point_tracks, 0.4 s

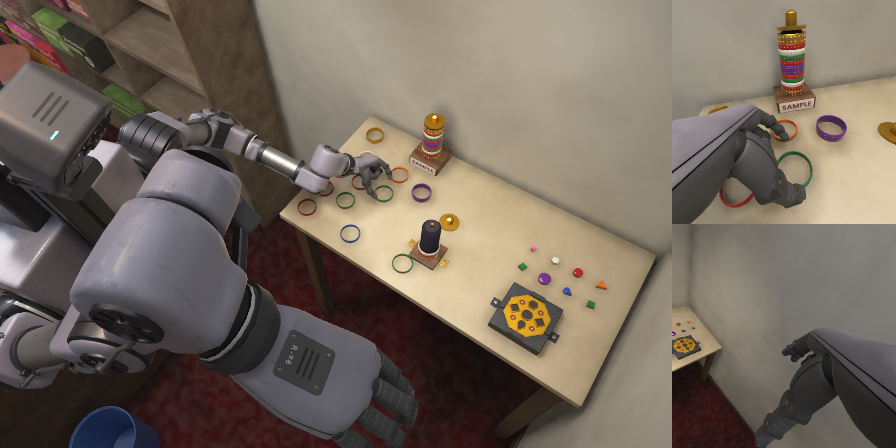R 5 147 449, 9 52 85, 94 25 -25, 96, tips 15 -12 123, 26 105 124, 5 106 125, -16 106 122, -40 102 103. L 133 -116 1444, 49 67 56, -52 74 -44, 44, tips 15 -6 124, 24 -86 126, 5 -44 74, -11 -40 66, -27 -38 60. Base. Camera 1222, -9 -52 -85
0: (327.1, 341.1, 0.346)
1: (284.0, 361.0, 0.463)
2: (401.5, 401.9, 0.434)
3: (0.015, -0.012, 0.123)
4: (0.026, 0.105, 0.124)
5: (0.005, 0.106, 0.125)
6: (-0.016, 0.106, 0.122)
7: (-0.040, 0.102, 0.103)
10: (361.4, 153.9, 1.377)
11: (374.5, 191.7, 1.430)
12: (384.7, 176.7, 1.458)
13: (0.015, -0.006, 0.124)
14: (0.024, -0.086, 0.126)
15: (0.005, -0.044, 0.074)
16: (-0.011, -0.040, 0.066)
17: (-0.027, -0.038, 0.060)
base: (0.000, 0.000, 0.000)

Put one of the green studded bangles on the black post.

0: (327.0, 341.0, 0.346)
1: (283.9, 361.0, 0.463)
2: (401.4, 401.9, 0.434)
10: (362.6, 159.3, 1.397)
11: (375.4, 196.4, 1.450)
12: (385.5, 181.5, 1.478)
14: (0.024, -0.087, 0.126)
16: (-0.011, -0.041, 0.066)
